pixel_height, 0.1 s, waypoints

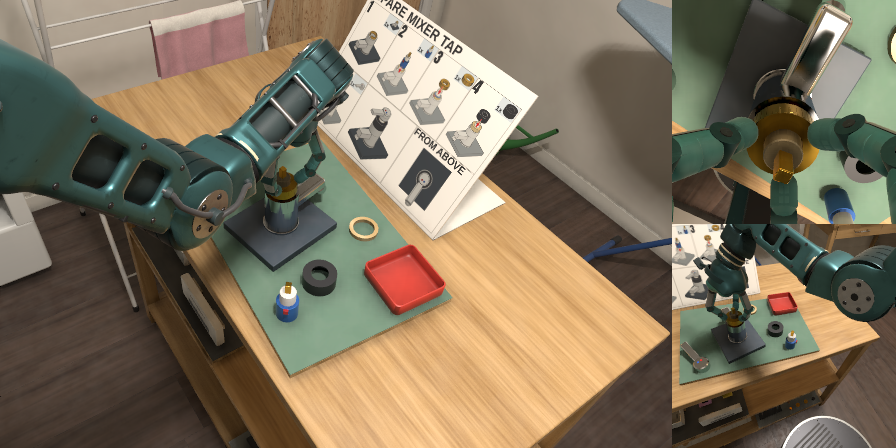R -25 641 687, 1 100 0, 66 -1 -75, 37, tips 0 -28 152, 23 13 151, -23 13 152. Base. Camera 778, 7 73 68, 100 -9 0

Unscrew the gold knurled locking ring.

R281177133499417501505t500501501i506503504m498501502 B501500501
